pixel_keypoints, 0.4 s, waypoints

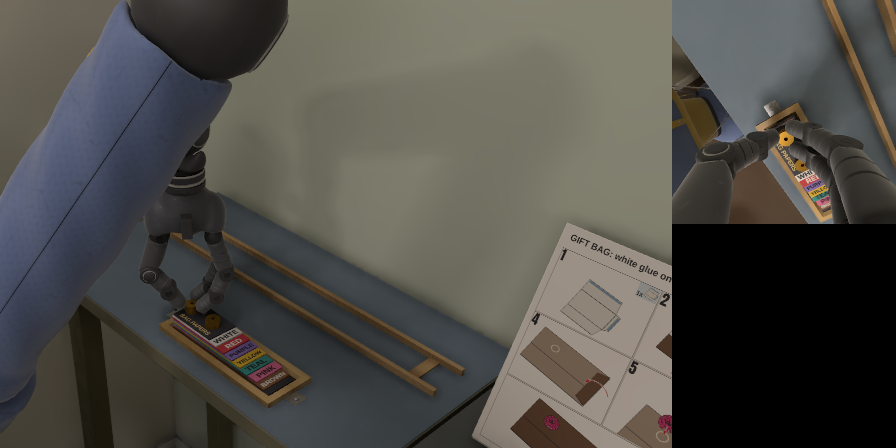R -213 104 1282, -3 88 48, 98 -7 19, 9, tips 0 -17 176, 15 11 178, -15 18 178. Base. Camera 775, 4 -87 -48

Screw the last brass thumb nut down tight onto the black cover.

R352497502350601508361608496t500504499i500497499m500496499 B500500500
